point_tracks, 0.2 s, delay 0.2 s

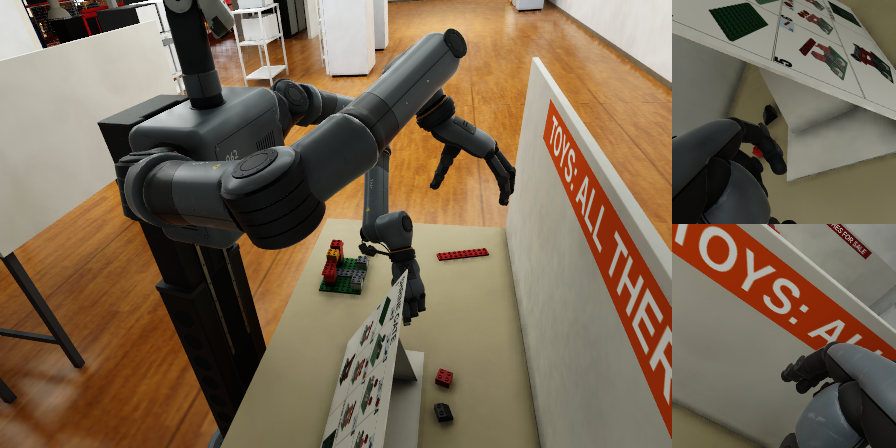R 237 -68 736, 9 83 54, 92 13 -36, 96, tips 17 -13 122, 29 106 123, 6 107 125, -18 107 121. L 176 225 1041, 13 83 54, -17 -51 84, 26, tips 17 -18 107, 27 -76 109, 6 -44 75, -13 -40 66. Base. Camera 1606, -9 -83 -55
0: (474.4, 119.8, 0.671)
1: (435.3, 182.0, 0.757)
2: (503.0, 188.4, 0.716)
3: (0.017, -0.013, 0.122)
4: (0.029, 0.106, 0.123)
5: (0.006, 0.107, 0.125)
6: (-0.018, 0.107, 0.121)
10: (402.5, 275.8, 0.976)
11: (401.9, 306.0, 1.060)
12: (407.6, 318.7, 1.022)
13: (0.017, -0.018, 0.107)
14: (0.027, -0.076, 0.109)
15: (0.006, -0.044, 0.075)
16: (-0.013, -0.040, 0.066)
base: (0.000, 0.000, 0.000)

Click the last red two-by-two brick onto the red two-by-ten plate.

0: (474.4, 119.8, 0.671)
1: (435.2, 181.9, 0.757)
2: (503.0, 188.5, 0.715)
10: (431.5, 302.5, 0.913)
11: (429.2, 332.2, 0.996)
12: (429.7, 347.4, 0.959)
13: (0.017, -0.017, 0.107)
14: (0.026, -0.076, 0.109)
15: (0.006, -0.044, 0.074)
16: (-0.013, -0.041, 0.066)
